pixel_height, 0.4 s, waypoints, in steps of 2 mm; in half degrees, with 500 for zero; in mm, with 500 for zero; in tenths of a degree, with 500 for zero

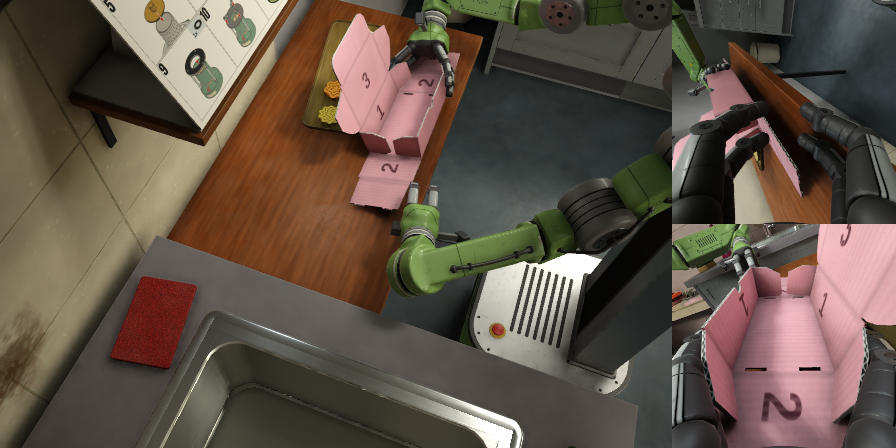R 185 963 959, -25 29 -92, -89 31 34, 126, tips 18 -76 146, 18 70 146, -18 66 147, -18 -69 147. L 169 970 648, 15 49 86, -9 87 -49, 30, tips 18 23 147, 18 -23 147, -18 -23 147, -18 23 147. Base. Camera 1831, 0 85 53, 100 0 0

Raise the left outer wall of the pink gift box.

R417085434500500500489t500501500i500495501m500497501r500506502 L403197430500500500499i500500500m500500500r500500500 B500500500
